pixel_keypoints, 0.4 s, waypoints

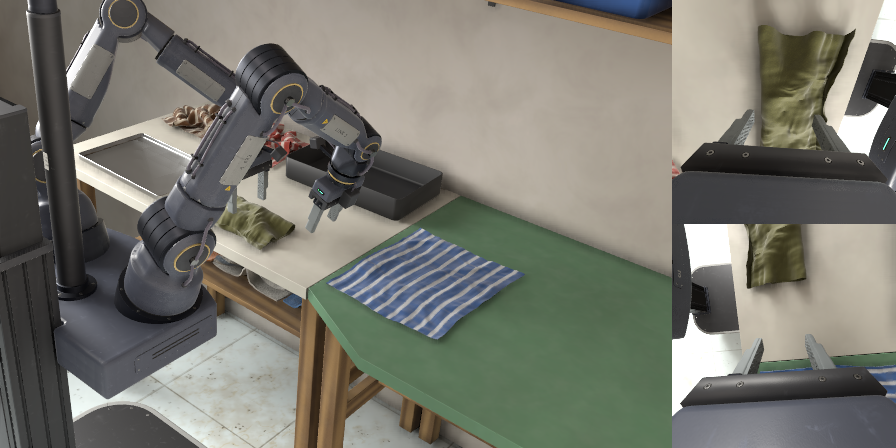R -28 -8 1698, -32 70 64, 63 -34 69, 60. L -201 -53 1849, -6 87 49, -63 34 -69, 84. Base. Camera 919, 7 -87 -49

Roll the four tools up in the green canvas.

R504430500 L412407506394490504428466507 B500500500
